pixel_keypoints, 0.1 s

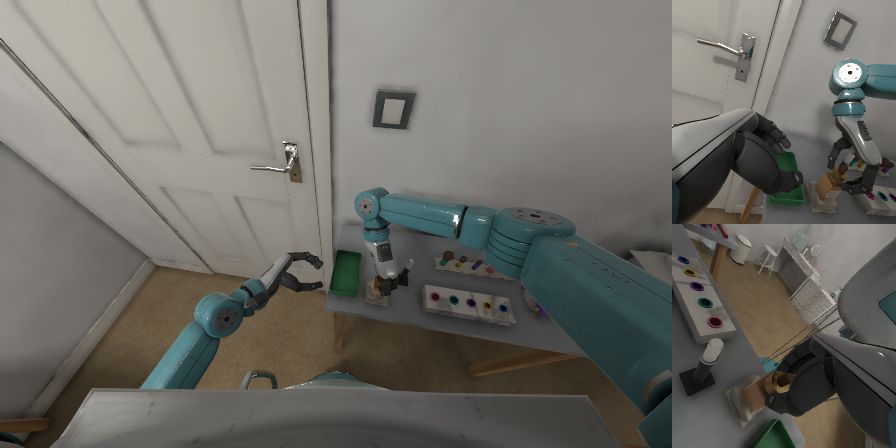R 126 150 610, 0 62 78, 23 76 -61, 34, tips 15 23 125, 21 72 126, 4 71 126. L -46 123 549, 88 24 41, 8 78 -63, 38, tips 15 -21 124, 21 -73 125, 4 -74 125. Base. Camera 677, 0 -63 -78

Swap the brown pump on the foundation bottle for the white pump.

R553547500546565503543596495t500498500i500500500m500502500 L432561500481592496480555504t500500500i500500500m500500500 B500500500
